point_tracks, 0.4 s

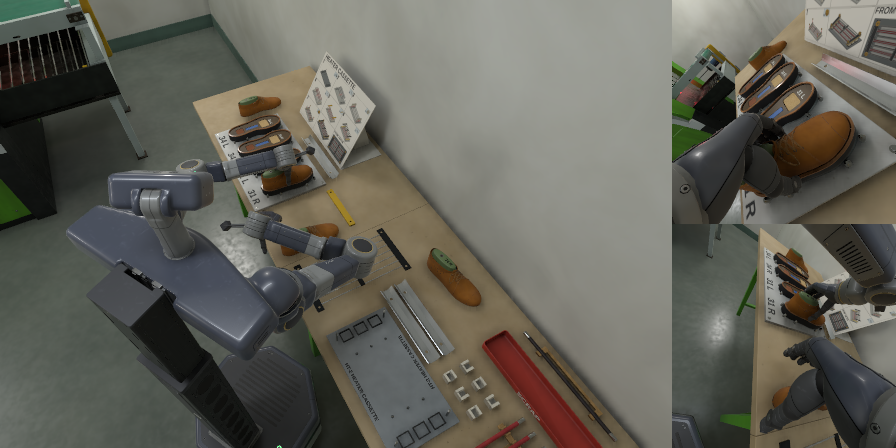R -233 40 1475, 3 61 79, 1 -79 61, 96, tips 15 -12 123, 21 102 125, 4 105 126, -12 102 122, -29 102 104. L -196 -185 1691, 3 60 80, 42 72 -56, 59, tips 15 -10 124, 21 -83 125, 4 -84 126, -12 -84 121, -28 -86 109. Base. Camera 2129, -2 -61 -79
0: (259.9, 212.3, 1.380)
1: (263.9, 249.2, 1.439)
2: (267.4, 221.3, 1.510)
3: (0.015, -0.012, 0.123)
4: (0.021, 0.102, 0.125)
5: (0.004, 0.105, 0.126)
6: (-0.012, 0.102, 0.122)
7: (-0.029, 0.102, 0.104)
10: (279.9, 152.1, 1.596)
11: (287.6, 181.7, 1.669)
12: (280.5, 168.3, 1.714)
13: (0.015, -0.010, 0.124)
14: (0.021, -0.083, 0.125)
15: (0.004, -0.084, 0.126)
16: (-0.012, -0.084, 0.121)
17: (-0.028, -0.086, 0.109)
base: (0.000, 0.000, 0.000)

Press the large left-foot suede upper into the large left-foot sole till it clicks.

0: (261.8, 211.4, 1.374)
1: (265.7, 246.7, 1.437)
2: (269.0, 222.1, 1.500)
3: (0.015, 0.003, 0.124)
4: (0.021, 0.093, 0.125)
5: (0.004, 0.095, 0.125)
6: (-0.013, 0.095, 0.122)
7: (-0.028, 0.097, 0.107)
10: (279.6, 150.0, 1.588)
11: (287.9, 180.8, 1.658)
12: (279.7, 165.4, 1.709)
13: (0.015, -0.003, 0.124)
14: (0.021, -0.091, 0.125)
15: (0.004, -0.091, 0.126)
16: (-0.012, -0.091, 0.121)
17: (-0.027, -0.090, 0.108)
